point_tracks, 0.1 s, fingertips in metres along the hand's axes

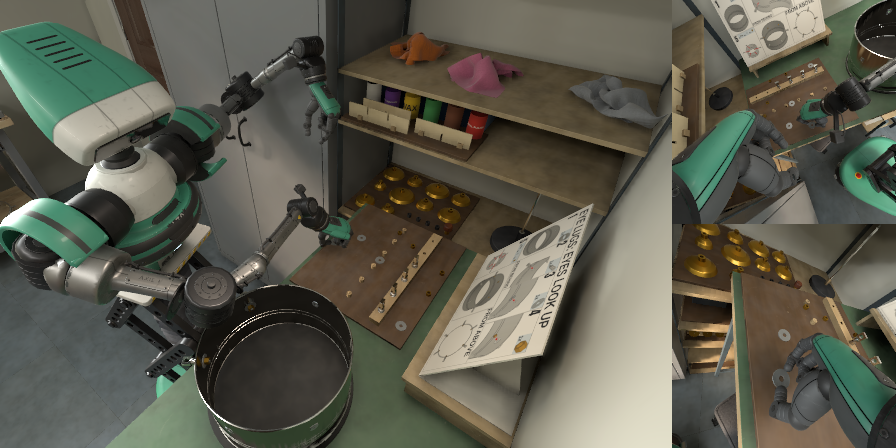R -2 61 1115, -6 69 72, 95 -20 26, 12, tips 18 28 107, 18 65 108, 6 45 63, -10 43 56, -22 42 51. L -57 -244 1015, -34 75 57, -82 -53 21, 17, tips 15 -24 124, 15 -69 125, 6 -44 74, -10 -40 66, -21 -39 59. Base. Camera 833, 0 -73 -68
0: (336.6, 215.5, 1.028)
1: (329.2, 244.3, 1.111)
2: (339.2, 242.1, 1.119)
3 thumb: (0.018, 0.028, 0.107)
4 index: (0.018, 0.065, 0.108)
5 middle: (0.006, 0.045, 0.063)
6 ring: (-0.010, 0.043, 0.056)
7 little: (-0.022, 0.042, 0.051)
10: (328.5, 93.5, 0.946)
11: (308.9, 131.5, 1.019)
12: (319.7, 138.0, 1.011)
13 thumb: (0.015, -0.024, 0.124)
14 index: (0.015, -0.069, 0.125)
15 middle: (0.006, -0.044, 0.074)
16 ring: (-0.010, -0.040, 0.066)
17 little: (-0.021, -0.039, 0.059)
base: (0.000, 0.000, 0.000)

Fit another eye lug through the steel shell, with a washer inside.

0: (337.1, 218.8, 0.978)
1: (326.6, 244.0, 1.070)
2: (336.2, 243.4, 1.076)
3 thumb: (0.017, 0.029, 0.105)
4 index: (0.019, 0.061, 0.107)
5 middle: (0.006, 0.044, 0.066)
6 ring: (-0.010, 0.042, 0.059)
7 little: (-0.021, 0.041, 0.053)
10: (329.0, 95.2, 0.943)
11: (309.6, 133.4, 1.016)
12: (320.6, 139.8, 1.008)
14 index: (0.014, -0.069, 0.125)
